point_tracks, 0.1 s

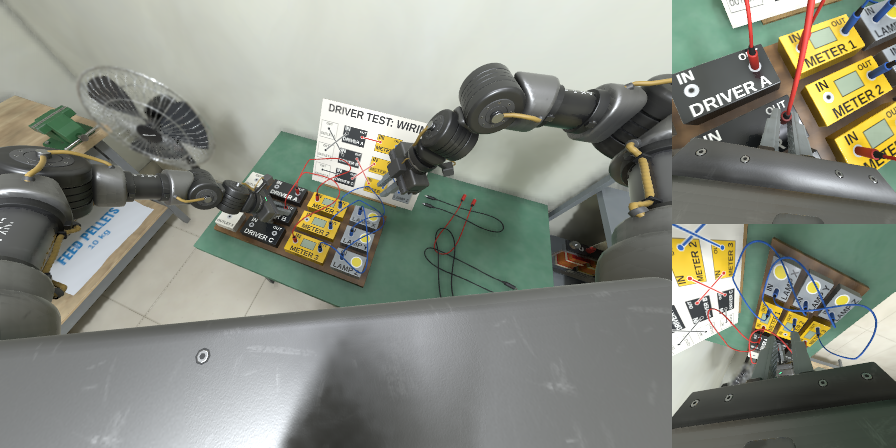R 127 -95 596, -40 33 85, 19 94 -27, 20. L -178 -49 790, 52 12 85, 51 76 -41, 12. Base. Camera 730, 0 -49 -87
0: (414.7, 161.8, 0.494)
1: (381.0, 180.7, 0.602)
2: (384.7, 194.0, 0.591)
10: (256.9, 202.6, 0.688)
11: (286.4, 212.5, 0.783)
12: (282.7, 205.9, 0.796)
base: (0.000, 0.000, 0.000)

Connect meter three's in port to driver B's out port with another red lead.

0: (414.6, 161.8, 0.494)
1: (380.9, 180.6, 0.602)
2: (384.7, 193.9, 0.591)
10: (256.9, 202.5, 0.688)
11: (285.7, 211.2, 0.786)
12: (283.3, 207.1, 0.794)
